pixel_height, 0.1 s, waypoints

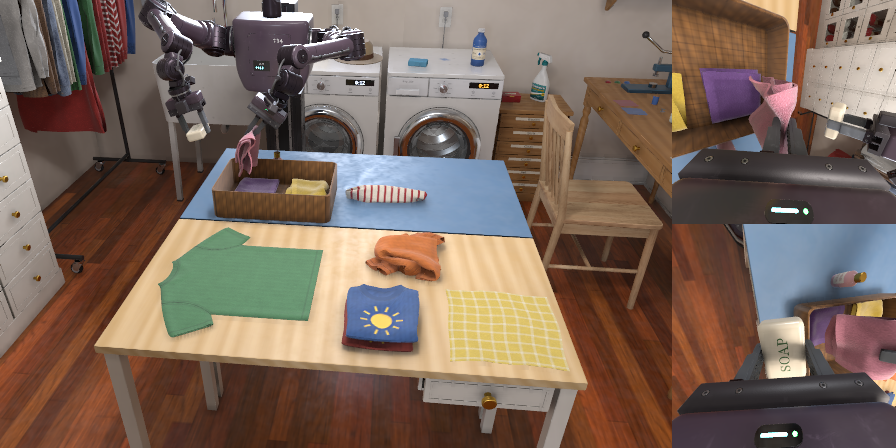R -441 674 1699, 29 96 -3, 95 -29 -9, 56. L -262 657 1639, -60 80 5, -79 -60 10, 9. Base. Camera 870, 0 51 86, 100 0 0

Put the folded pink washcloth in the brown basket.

R197133196499500499496 L248138195504497510498 B500499500
